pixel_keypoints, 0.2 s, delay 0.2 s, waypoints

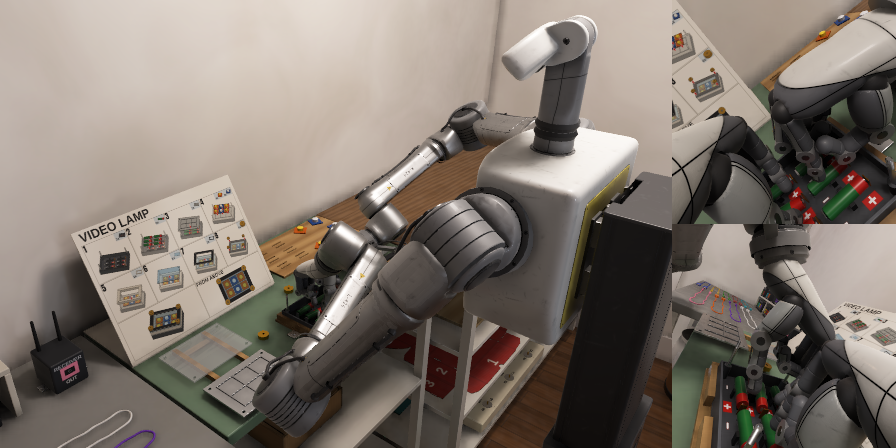R -16 172 1422, -32 94 11, -82 -22 -52, 0, tips 22 47 87, 19 50 134, 7 47 80, -11 43 71. L -39 183 1386, 5 89 46, 68 31 -67, 9, tips 16 -32 133, 17 -69 136, 6 -47 80, -11 -43 71. Base. Camera 830, 1 -89 -45

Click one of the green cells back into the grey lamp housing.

R507545504496616505489614505t501500500i499503501m500499501r500500500 L478561507485629508479623505t500498501i500500500m500501499r500500500 B500500500
